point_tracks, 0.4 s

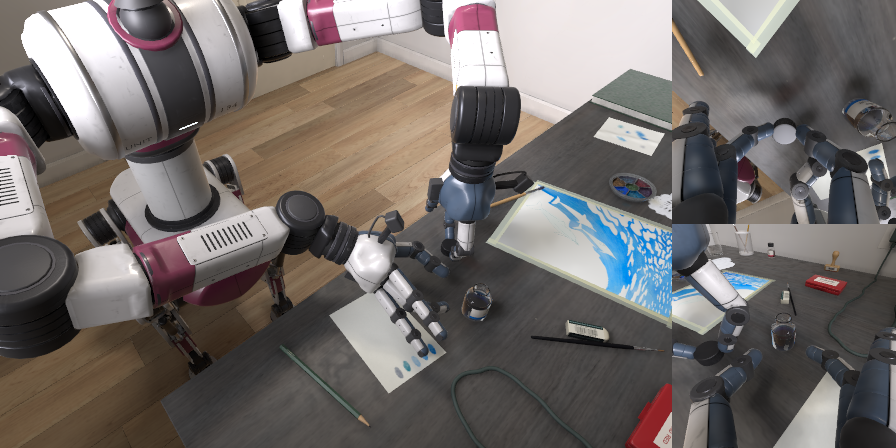R 153 94 619, 91 41 10, -21 64 -74, 51, tips 0 -35 145, 23 100 131, 0 33 147, -23 101 131. L 192 30 680, 4 71 70, 2 70 -71, 23, tips 0 22 144, 23 -87 141, 0 -19 146, -23 -88 141. Camera 1296, -4 -71 -70
0: (365.3, 253.7, 0.607)
1: (438.2, 269.1, 0.645)
2: (437.1, 304.6, 0.593)
3: (0.000, -0.035, 0.145)
4: (0.023, 0.100, 0.131)
5: (0.000, 0.033, 0.147)
6: (-0.023, 0.101, 0.131)
10: (465.7, 184.9, 0.596)
11: (455.1, 251.4, 0.665)
12: (449.4, 232.0, 0.696)
13: (0.000, 0.022, 0.144)
14: (0.023, -0.087, 0.141)
15: (0.000, -0.019, 0.146)
16: (-0.023, -0.088, 0.141)

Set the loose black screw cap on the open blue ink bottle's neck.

0: (386.5, 271.3, 0.624)
1: (462.3, 279.5, 0.649)
2: (462.7, 315.7, 0.596)
4: (0.023, 0.103, 0.128)
5: (0.000, 0.034, 0.147)
6: (-0.023, 0.103, 0.128)
10: (488.4, 174.7, 0.526)
11: (472.5, 246.2, 0.601)
12: (467.8, 232.1, 0.621)
13: (0.000, 0.008, 0.139)
14: (0.023, -0.084, 0.143)
15: (0.000, 0.003, 0.138)
16: (-0.023, -0.082, 0.143)
